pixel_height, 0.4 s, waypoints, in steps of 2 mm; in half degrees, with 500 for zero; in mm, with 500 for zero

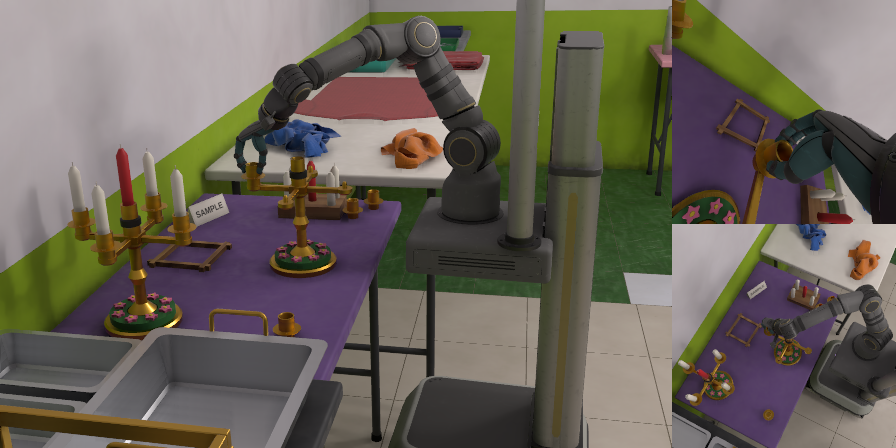R -197 521 1688, -1 100 0, -84 -1 54, 23, tips 12 23 104, 20 57 105, 5 58 104. Camera 1460, -1 36 93, 100 4 0

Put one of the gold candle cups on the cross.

R252167469500500500506t500496500i500503500m500503500
